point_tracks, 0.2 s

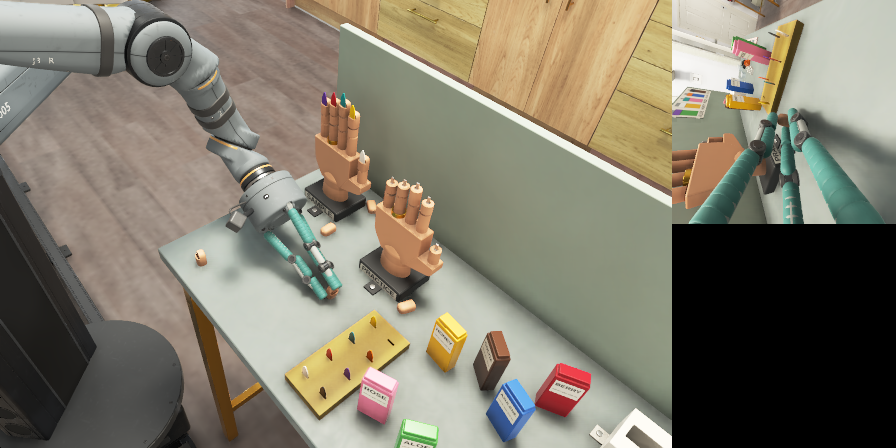R -11 99 824, 56 81 -15, -82 57 2, 20. Base. Camera 682, 4 -70 -71
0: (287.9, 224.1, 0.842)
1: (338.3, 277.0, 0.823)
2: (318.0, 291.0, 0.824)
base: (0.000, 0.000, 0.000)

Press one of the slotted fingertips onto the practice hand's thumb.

0: (287.9, 225.8, 0.845)
1: (336.2, 279.9, 0.826)
2: (319.8, 291.2, 0.827)
